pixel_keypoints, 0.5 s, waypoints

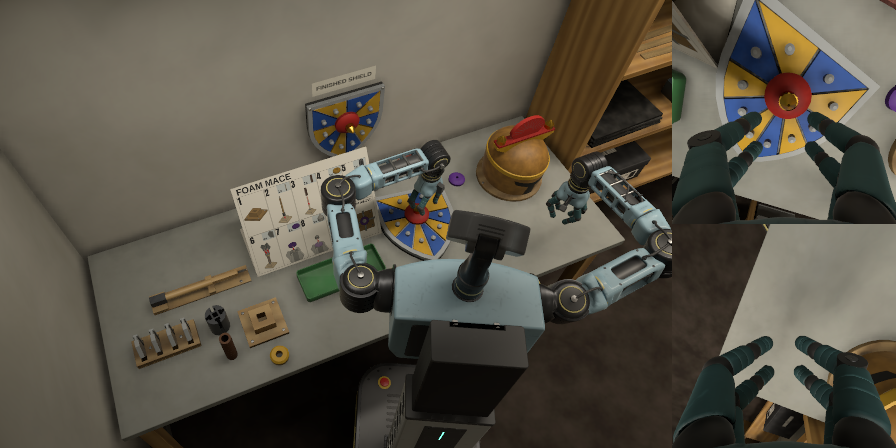R 684 -32 1682, 1 56 83, -78 -51 35, 22, tips 19 -19 131, 19 19 131, -19 19 131, -19 -19 131. L 275 -67 1730, 0 55 83, 68 -61 41, 47, tips 19 32 131, 19 -31 131, -19 -32 131, -19 32 131. Base. Camera 1515, 0 -56 -83

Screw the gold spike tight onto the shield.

R737447500729487501718479499t500500500i500500500m500500500r500500500 L588427440591451447573478440t500510500i500488500m500489500r500511500 B500500500
